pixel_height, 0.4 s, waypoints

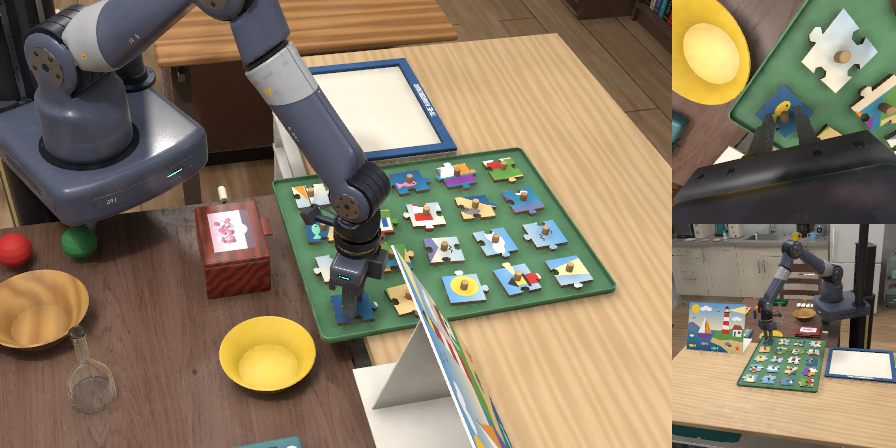R 60 985 930, 1 100 0, 32 0 95, 30. Base. Camera 1011, 2 66 75, 100 -3 0

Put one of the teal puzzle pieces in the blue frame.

R352301026500500500472 B500500500
